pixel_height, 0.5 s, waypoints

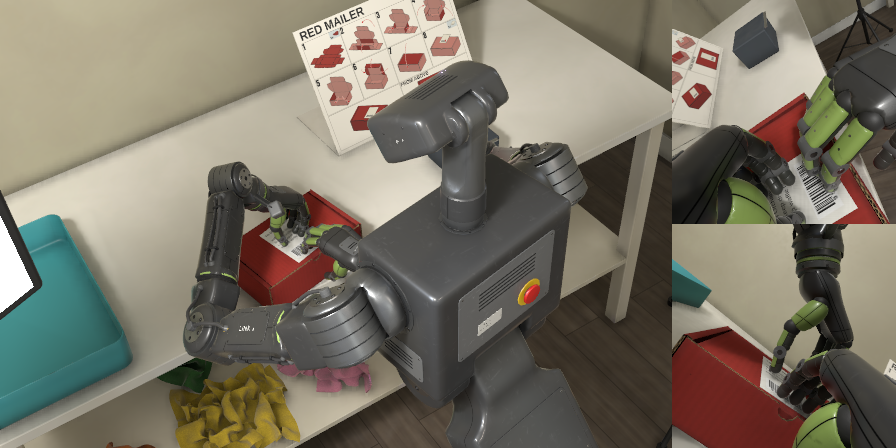R -151 1324 1262, -47 78 41, -57 -62 53, 52, tips 15 14 124, 21 80 125, 4 82 125, -12 79 122, -27 82 109. L -203 1295 1312, 1 100 -6, -71 -3 -70, 23, tips 15 -28 124, 21 -66 125, 4 -66 126, -13 -67 122, -27 -69 109. Base. Camera 1391, -6 69 72, 100 9 0

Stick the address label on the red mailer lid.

R318262062499500499497t500500500i500498500m500495501r500500500l500499500 L285230098500500500499t500500500i500500500m500500499r500500500l500499500 B500500500
